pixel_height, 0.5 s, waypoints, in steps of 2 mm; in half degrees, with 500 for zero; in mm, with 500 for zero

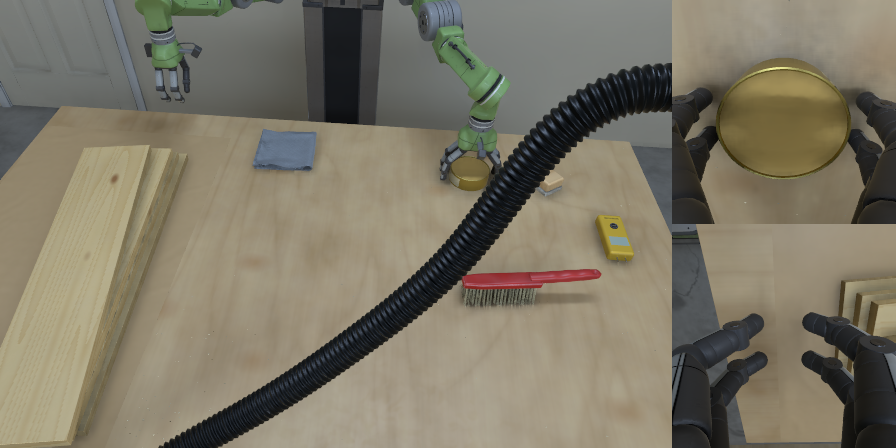R -424 769 1228, 0 100 0, -10 0 -100, 31, tips 19 -23 147, 18 23 147, -18 23 146, -18 -23 147. L 346 899 1052, 0 100 0, -99 0 11, 117, tips 18 67 147, 18 -66 146, -18 -66 146, -18 67 147. Camera 1784, 0 72 69, 100 0 0

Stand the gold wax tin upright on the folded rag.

R176092507500500500501t500501500i500500499m500500500r500500500 L468172442500499500486t500495500i500510500m500509500r500492500
